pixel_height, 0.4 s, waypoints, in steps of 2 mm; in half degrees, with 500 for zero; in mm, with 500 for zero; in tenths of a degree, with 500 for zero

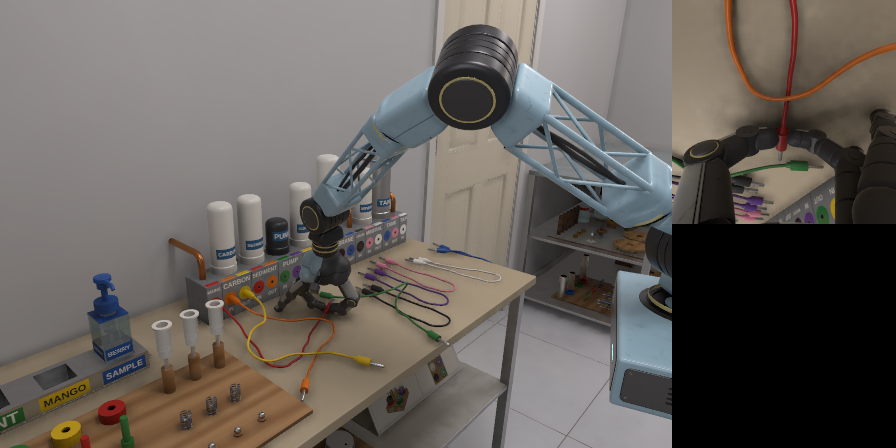R -21 606 1114, 1 98 21, -95 -6 30, 7, tips 0 -18 157, 30 114 165, 0 12 159, -30 104 172. Base. Camera 1415, 0 33 95, 100 0 0

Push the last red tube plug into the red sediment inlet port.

R327277450501492499493t500522486i500487509m500466474r500491504 B500500500
